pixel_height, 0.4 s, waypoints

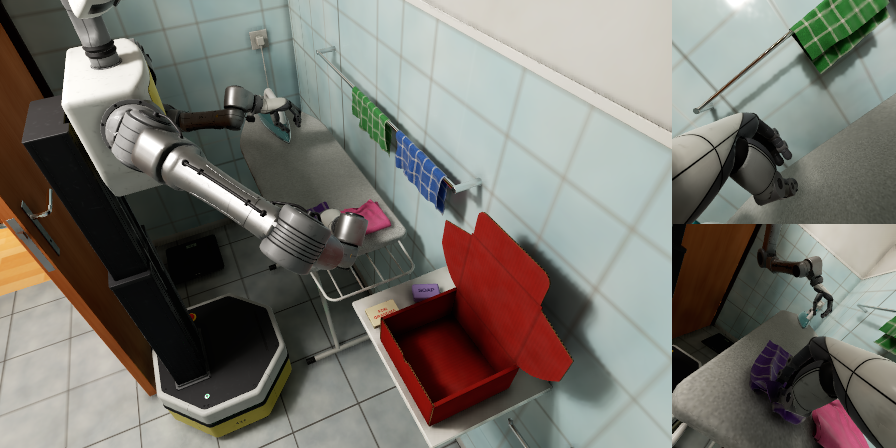R -80 942 904, -10 97 23, -38 -25 89, 0, tips 18 47 132, 25 61 136, 6 60 135, -11 55 132. L -210 840 1386, 34 93 15, -86 37 -36, 27, tips 15 -29 134, 25 -72 135, 7 -72 135, -11 -73 131. Base. Camera 999, -4 70 71, 100 6 0

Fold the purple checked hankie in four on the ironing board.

R333242055499497500501t501515494i498487495m500495498r500501500 L291125159500500500501t500500500m500500500r500500500 B500500500
